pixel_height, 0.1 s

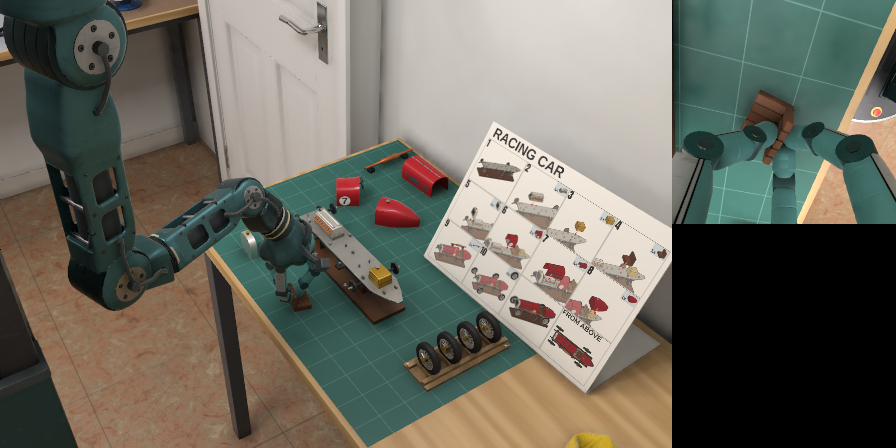R -100 961 1008, 0 100 0, -96 0 -28, 5, tips 0 -14 153, 8 4 151, -9 5 151. Base. Camera 997, -1 62 78, 100 2 0

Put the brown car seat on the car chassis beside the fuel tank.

R289289039500500500495t500511494i492495494m507495496 B500500500
